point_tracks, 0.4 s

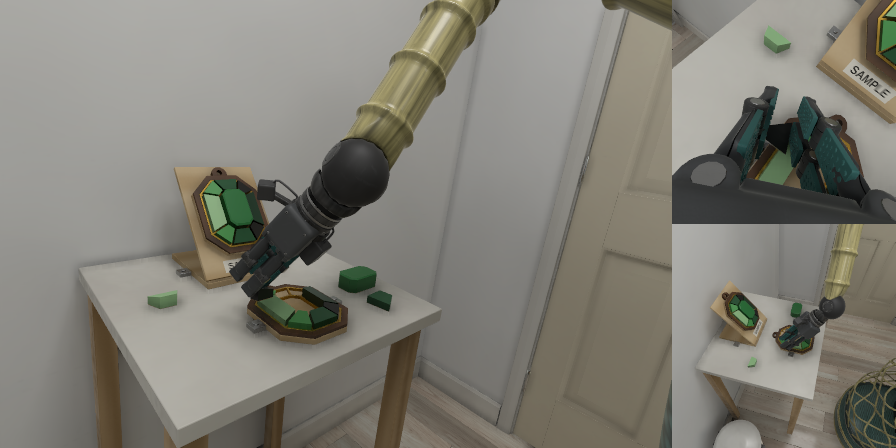R -126 77 597, -66 61 44, 41 -20 89, 24. Base. Camera 325, 11 -96 -26
0: (301.2, 225.1, 0.544)
1: (244.4, 277.3, 0.577)
2: (261.6, 268.3, 0.617)
base: (0.000, 0.000, 0.000)

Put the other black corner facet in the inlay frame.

0: (331.9, 215.6, 0.631)
1: (281.3, 263.9, 0.654)
2: (284.6, 259.8, 0.673)
